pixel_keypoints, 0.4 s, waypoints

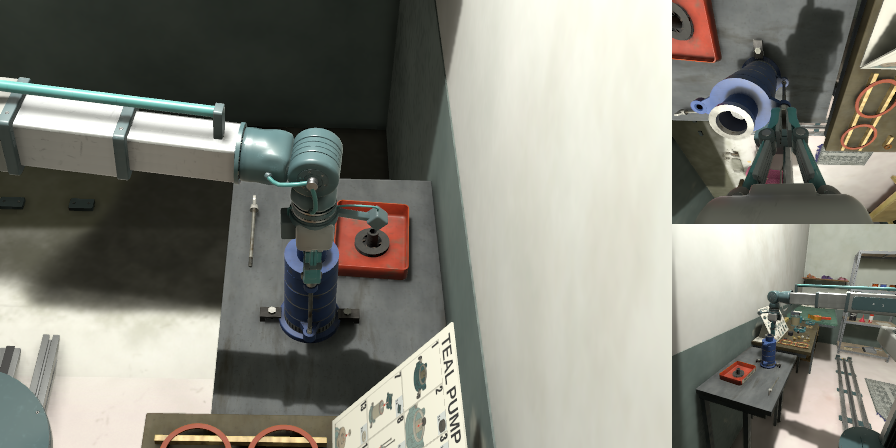R -37 72 1423, -4 68 73, 7 74 -67, 5. Base. Camera 1252, 4 -68 -73

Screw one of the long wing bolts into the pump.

R477489500475552505475586495
